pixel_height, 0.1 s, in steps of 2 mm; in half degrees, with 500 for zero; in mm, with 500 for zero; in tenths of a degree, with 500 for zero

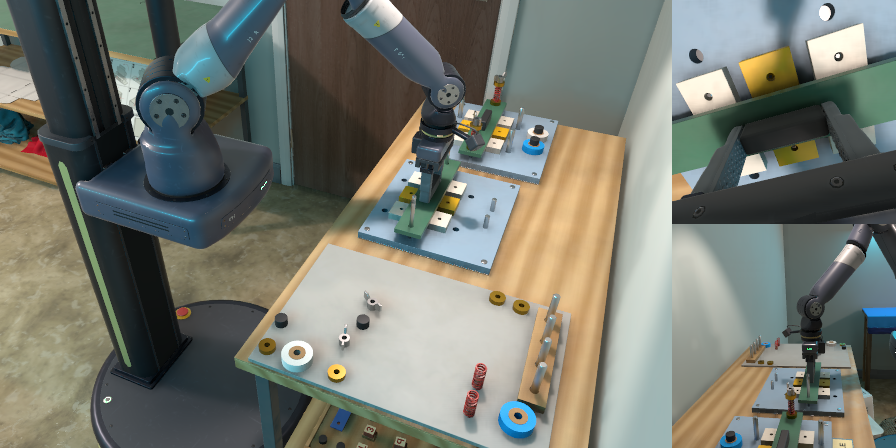R 200 689 1003, 1 100 0, -41 0 -91, 70. Base. Camera 1531, 0 62 79, 100 -1 0

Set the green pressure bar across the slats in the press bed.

R430186420500500500490 B500500500
